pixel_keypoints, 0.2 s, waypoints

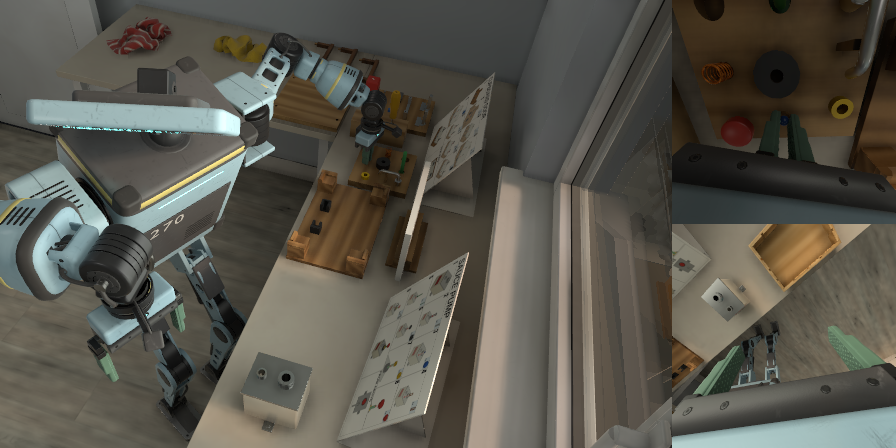R -292 189 868, -7 69 72, -67 51 -54, 110. L 102 -215 1858, -6 69 72, -51 60 -62, 11. Base. Camera 1234, 7 -69 -72

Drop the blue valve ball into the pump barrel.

L535352491528399493532395490 B500500500
